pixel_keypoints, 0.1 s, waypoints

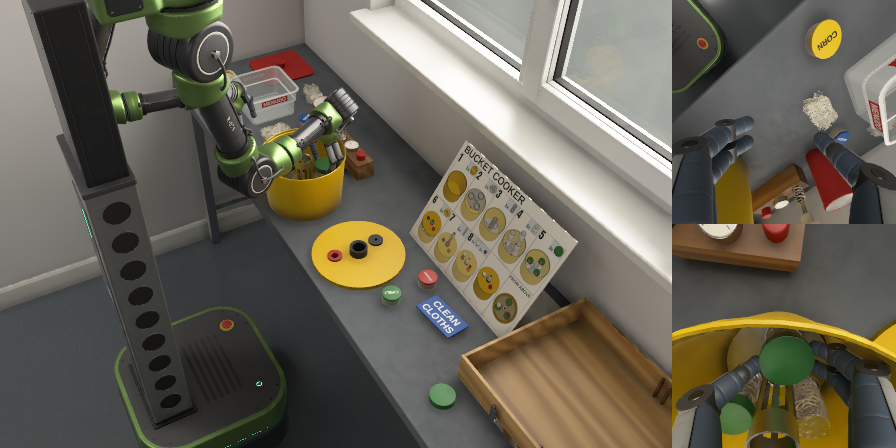R -33 -171 2024, 1 74 68, 65 51 -56, 47, tips 0 -30 144, 12 34 147, -12 34 146. L -259 -297 2139, 27 54 80, 22 -84 49, 65, tips 0 41 145, 12 -40 147, -12 -40 147. Base. Camera 2152, -1 -73 -68

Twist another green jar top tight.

R485363506481408503492421507t500542478i500461484m500462485 L397310500417336499409365501t500500500i500500500m500500500 B500500500
